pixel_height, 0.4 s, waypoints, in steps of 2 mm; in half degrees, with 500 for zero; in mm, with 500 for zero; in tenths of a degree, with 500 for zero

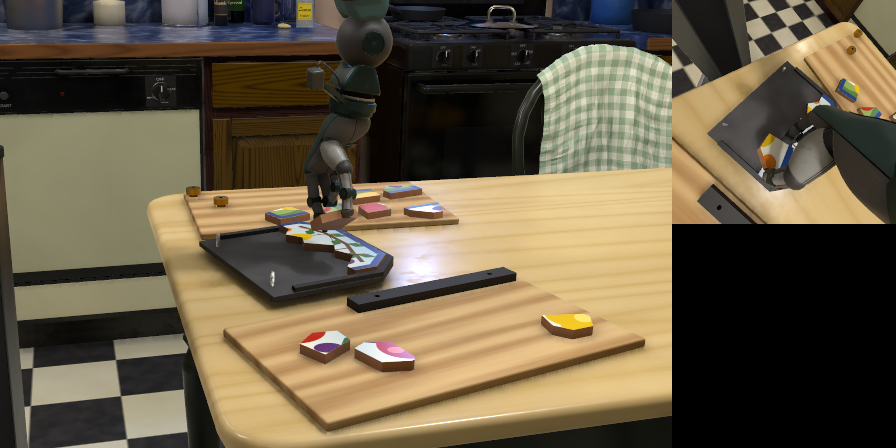R 6 359 1213, 17 81 -56, -51 56 65, 29, tips 16 17 125, 15 76 126, 7 45 63. Base. Camera 1198, 1 29 96, 100 -2 0

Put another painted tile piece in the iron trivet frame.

R290200420506416531485t501514498i501486498m500500500 B500500500
